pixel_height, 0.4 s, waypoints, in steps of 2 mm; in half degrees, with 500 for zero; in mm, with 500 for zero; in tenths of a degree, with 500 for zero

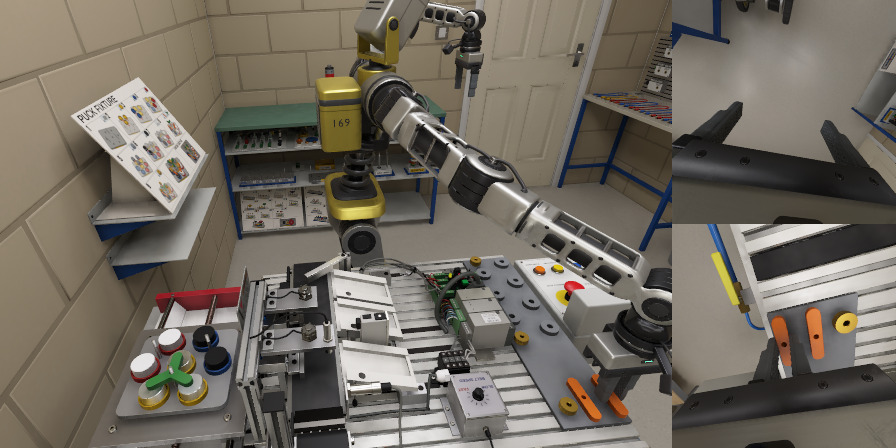R 424 580 386, 0 100 0, -100 0 -8, 16. L 430 323 1368, 0 100 0, -10 0 99, 110. Base. Camera 1485, -2 53 85, 100 4 0

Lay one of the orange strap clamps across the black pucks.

R630352500499459500493 L463088581 B500500500
